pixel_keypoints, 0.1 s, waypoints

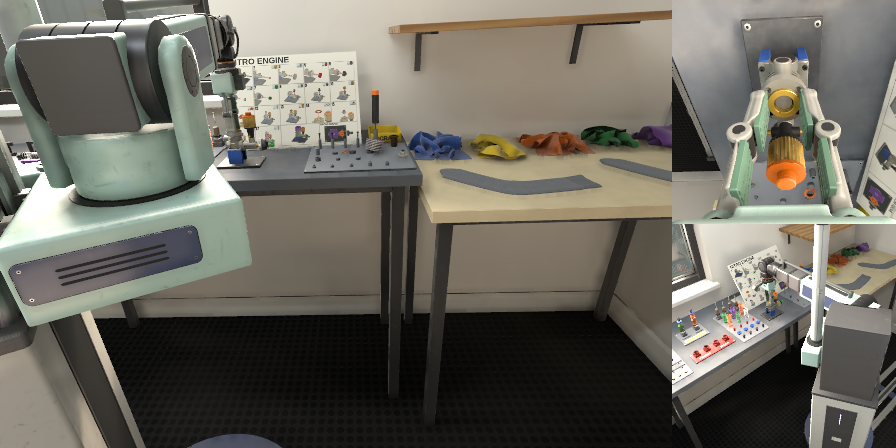R -278 -266 1042, 5 90 44, 3 -44 90, 25. Base. Camera 1161, -5 -90 -44

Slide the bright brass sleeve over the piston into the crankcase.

R389281500393356495399348505 B500500500
